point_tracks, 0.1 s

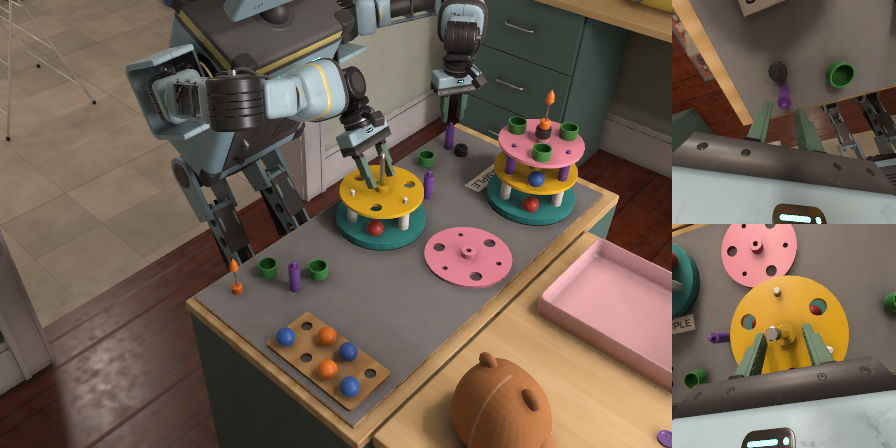R 95 -101 1499, 38 88 29, -69 48 -55, 50. L 289 -271 1731, 2 76 65, -96 19 -20, 32. Base. Camera 1022, -1 -76 -65
0: (358.7, 124.7, 1.464)
1: (389.8, 168.8, 1.518)
2: (368.4, 183.2, 1.480)
10: (455.8, 70.5, 1.653)
11: (441.4, 115.7, 1.726)
12: (460.8, 112.4, 1.736)
base: (0.000, 0.000, 0.000)

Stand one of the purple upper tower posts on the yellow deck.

0: (349.7, 105.1, 1.446)
1: (380.7, 151.0, 1.499)
2: (360.4, 164.0, 1.463)
10: (455.7, 70.1, 1.653)
11: (441.3, 115.5, 1.725)
12: (460.8, 112.1, 1.736)
